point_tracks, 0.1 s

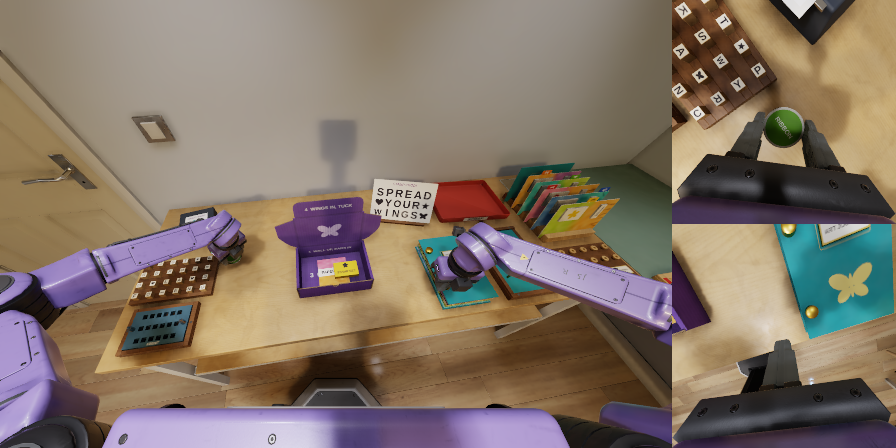R 283 164 606, 0 58 82, 100 0 0, 0. L -348 102 749, -27 44 85, 60 -61 51, 52. Base. Head 0 50. Camera 1502, 0 -64 -77
0: (460.1, 264.8, 0.508)
1: (436.1, 283.6, 0.606)
2: (443.5, 283.6, 0.606)
10: (225.8, 240.1, 0.647)
11: (239.8, 246.4, 0.768)
12: (221.6, 261.2, 0.731)
base: (0.000, 0.000, 0.000)
head: (0.000, 0.874)

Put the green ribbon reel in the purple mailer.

0: (460.0, 264.7, 0.508)
1: (436.0, 283.5, 0.606)
2: (443.4, 283.5, 0.606)
10: (225.1, 238.7, 0.642)
11: (238.0, 246.3, 0.760)
12: (222.2, 259.0, 0.728)
head: (-0.002, 0.874)
